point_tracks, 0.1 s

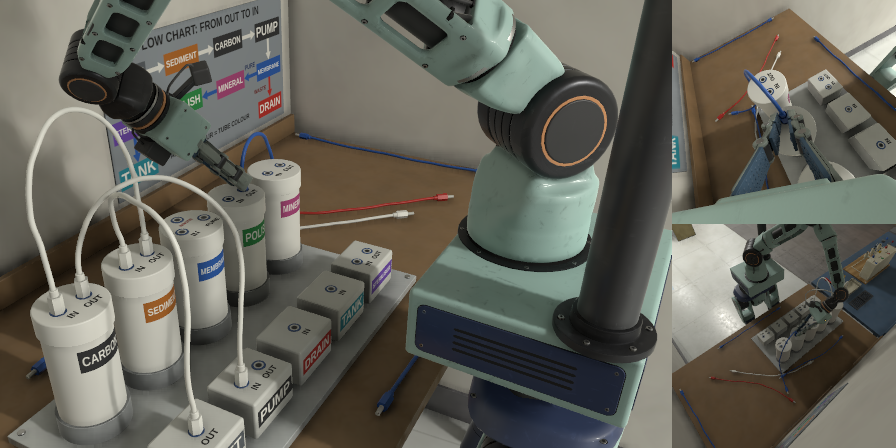R -154 -73 1010, 47 40 79, 72 34 -61, 14. Base. Camera 626, 1 -88 -48
0: (180.9, 134.6, 0.915)
1: (225.8, 171.3, 1.020)
2: (239.9, 178.1, 0.999)
base: (0.000, 0.000, 0.000)

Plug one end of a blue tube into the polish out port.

0: (180.9, 134.8, 0.915)
1: (223.4, 170.2, 1.023)
2: (242.5, 179.4, 0.996)
